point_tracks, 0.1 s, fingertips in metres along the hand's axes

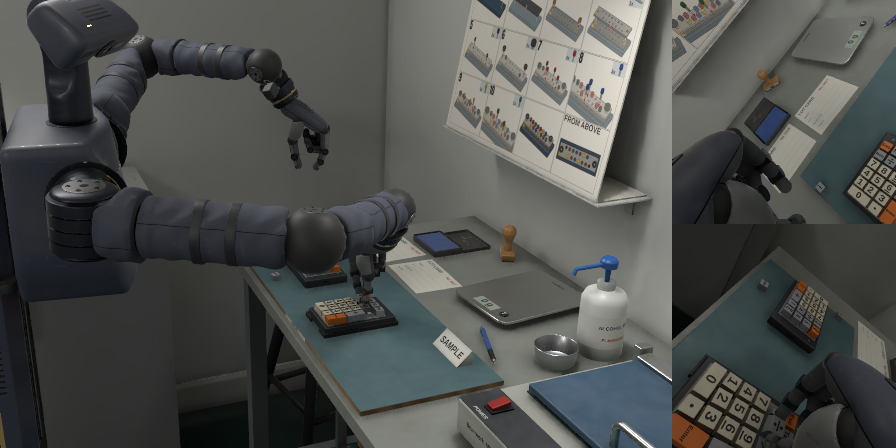R 50 130 1689, 0 95 31, -35 -29 89, 4, tips 14 33 125, 15 61 125, 6 43 73, -10 41 65, -21 39 58. L -60 -129 1900, -9 93 37, -100 -8 -5, 11, tips 15 -28 125, 15 -65 126, 6 -44 74, -10 -40 66, -21 -39 59. Base. Camera 793, 1 -93 -36
0: (362.0, 231.8, 1.652)
1: (363.8, 294.5, 1.679)
2: (358.9, 289.8, 1.700)
3 thumb: (0.014, 0.033, 0.125)
4 index: (0.015, 0.061, 0.125)
5 middle: (0.006, 0.043, 0.073)
6 ring: (-0.010, 0.041, 0.065)
7 little: (-0.021, 0.039, 0.058)
10: (311.3, 106.9, 1.856)
11: (299.4, 161.5, 1.899)
12: (314.0, 162.7, 1.901)
13 thumb: (0.015, -0.028, 0.125)
14 index: (0.015, -0.065, 0.126)
15 middle: (0.006, -0.044, 0.074)
16 ring: (-0.010, -0.040, 0.066)
17 little: (-0.021, -0.039, 0.059)
base: (0.000, 0.000, 0.000)

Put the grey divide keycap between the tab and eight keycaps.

0: (362.0, 233.2, 1.652)
1: (363.7, 295.6, 1.681)
2: (359.1, 291.1, 1.701)
3 thumb: (0.014, 0.034, 0.125)
4 index: (0.015, 0.060, 0.125)
7 little: (-0.021, 0.039, 0.059)
10: (311.2, 107.0, 1.856)
11: (299.3, 161.6, 1.899)
12: (313.9, 162.8, 1.901)
14 index: (0.015, -0.065, 0.125)
16 ring: (-0.010, -0.040, 0.065)
17 little: (-0.022, -0.039, 0.059)
